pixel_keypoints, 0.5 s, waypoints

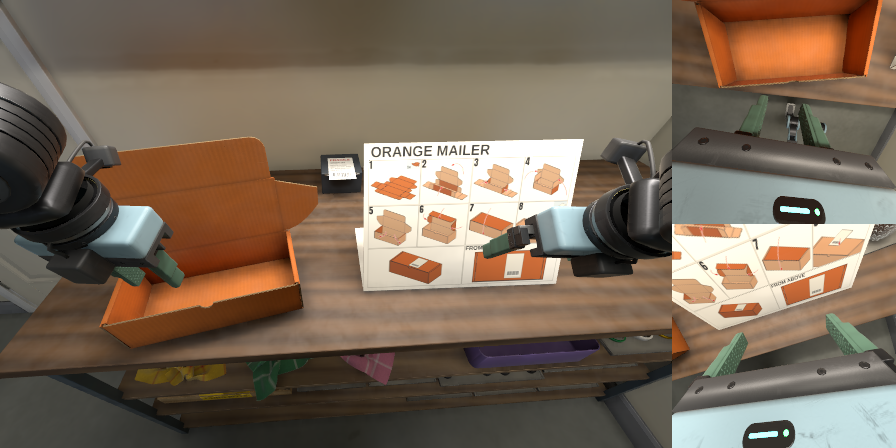R 285 40 383, 3 30 95, 100 3 -3, 110. L -241 70 352, 1 59 81, 100 2 -3, 45. Base. Camera 1319, 0 -72 -69

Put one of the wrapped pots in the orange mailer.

R776505498 L249497497 B516412523
